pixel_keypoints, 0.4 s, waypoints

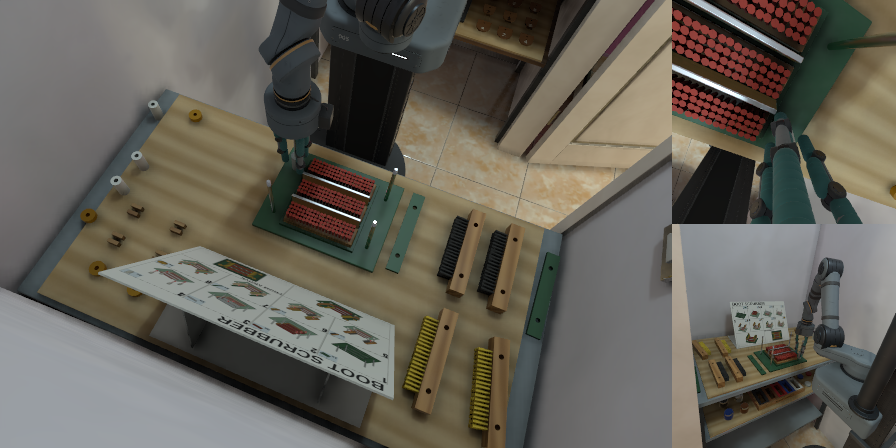R -85 -140 916, -5 41 91, -67 67 -33, 35. Base. Camera 838, 5 -41 -91

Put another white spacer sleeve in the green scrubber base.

R454331460 B500500500
